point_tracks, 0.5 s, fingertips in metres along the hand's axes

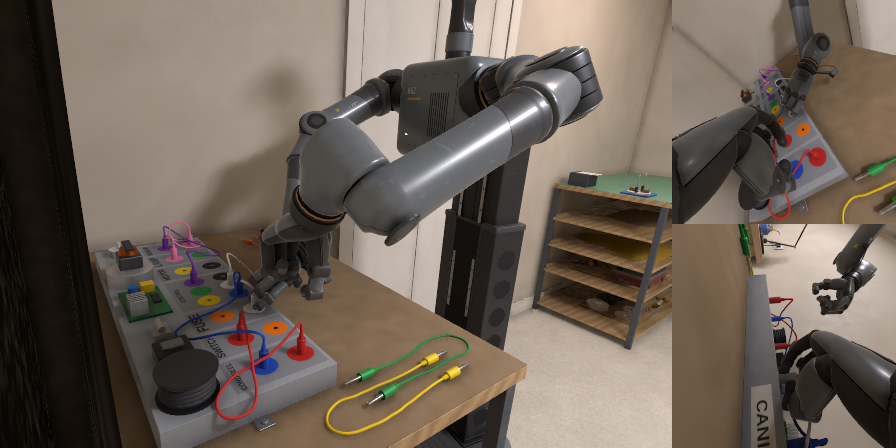R -157 151 752, -72 63 -28, 23 -16 -96, 0, tips 9 38 104, 25 56 109, 6 45 63, -14 43 56. L -52 95 562, -4 96 27, 62 24 -75, 9, tips 17 -28 107, 26 -64 109, 6 -44 75, -13 -40 67. Base. Camera 408, 4 -96 -28
0: (298.3, 261.5, 0.786)
1: (249.8, 304.1, 0.761)
2: (250.2, 304.4, 0.742)
3 thumb: (0.009, 0.038, 0.104)
4 index: (0.025, 0.056, 0.109)
5 middle: (0.006, 0.045, 0.063)
6 ring: (-0.014, 0.043, 0.056)
10: (298.5, 207.3, 0.529)
11: (303.4, 295.5, 0.551)
12: (291.6, 287.8, 0.573)
13 thumb: (0.017, -0.028, 0.107)
14 index: (0.026, -0.064, 0.109)
15 middle: (0.006, -0.044, 0.075)
16 ring: (-0.013, -0.040, 0.067)
base: (0.000, 0.000, 0.000)

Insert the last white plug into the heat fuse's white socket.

0: (298.0, 260.0, 0.783)
1: (250.0, 303.5, 0.760)
2: (250.4, 304.0, 0.741)
3 thumb: (0.021, 0.052, 0.098)
4 index: (0.024, 0.039, 0.098)
6 ring: (-0.013, 0.043, 0.056)
10: (295.5, 210.8, 0.526)
11: (301.0, 299.3, 0.548)
12: (289.1, 291.2, 0.570)
14 index: (0.026, -0.065, 0.109)
